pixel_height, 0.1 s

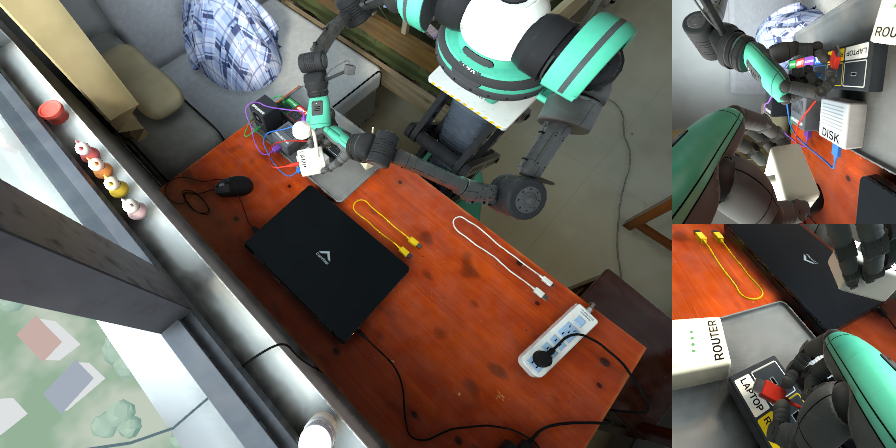R -31 829 650, 29 95 -6, -18 0 -98, 4, tips 17 33 107, 19 59 108, 7 45 63, -10 43 56, -22 42 50. L -59 731 514, -66 74 -9, 20 5 -98, 55, tips 15 -13 124, 21 -83 125, 5 -84 125, -12 -80 122, -27 -78 109. Base. Camera 878, -3 91 41, 100 3 0

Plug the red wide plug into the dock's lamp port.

R334139049500500500496t500507496i501492496m500500500r500500499l500500500 L321157148500500500485t504443475i499534491m500521495r500509499l500500500 B500500500
